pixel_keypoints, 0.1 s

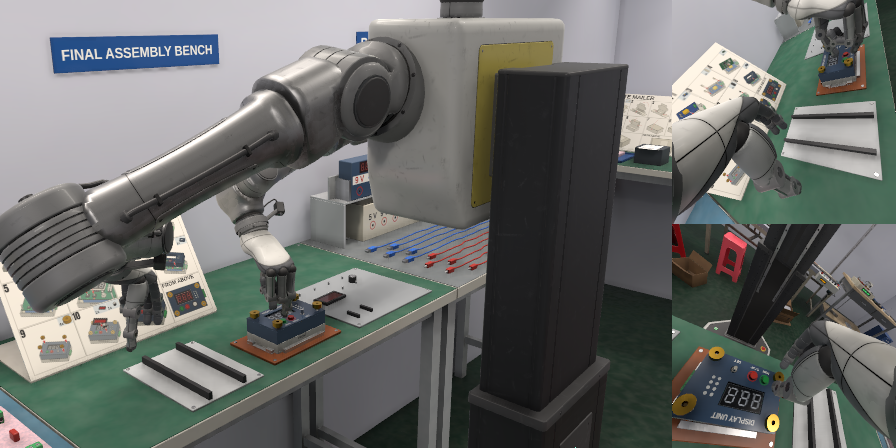R -110 158 1317, 0 96 28, 59 23 -78, 11, tips 15 31 134, 17 71 135, 7 47 79, -11 43 71. L -329 180 1172, 0 96 28, -3 28 -96, 84, tips 11 -1 133, 26 -101 135, 7 -101 135, -11 -43 71. Base. Camera 1418, 0 -96 -28

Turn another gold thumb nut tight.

R446519523440602521453609524t500498500i500501500m500500501r500500500 L302557500298677498317636502t500500500i500500500m500500500r500500500 B500500500
